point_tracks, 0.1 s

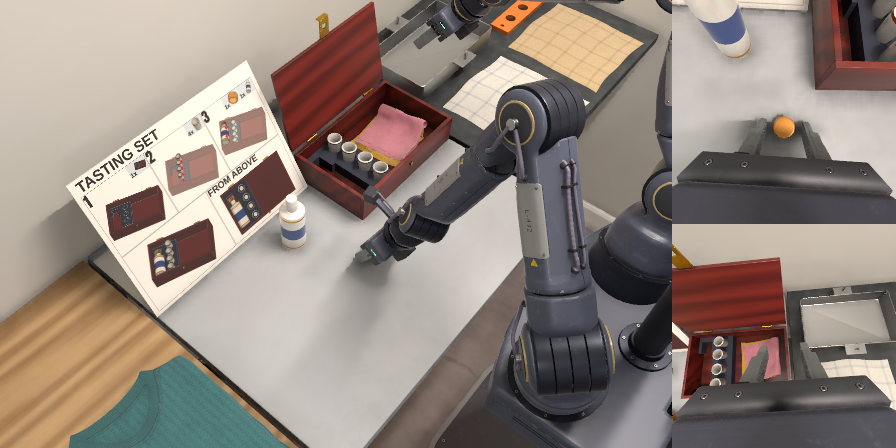R 189 -384 1429, -45 20 87, 65 -60 47, 45. L 71 46 1384, -35 24 90, 71 -56 43, 49. Base. Camera 1149, 1 -61 -80
0: (462.9, 7.3, 1.325)
1: (417.9, 42.6, 1.414)
2: (436.5, 27.3, 1.445)
10: (397.2, 232.5, 1.276)
11: (382.8, 236.4, 1.399)
12: (358.8, 256.6, 1.370)
base: (0.000, 0.000, 0.000)

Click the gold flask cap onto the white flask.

0: (462.9, 7.4, 1.324)
1: (418.0, 42.6, 1.414)
2: (436.6, 27.4, 1.444)
10: (397.2, 233.2, 1.276)
11: (378.4, 240.7, 1.394)
12: (363.3, 253.4, 1.376)
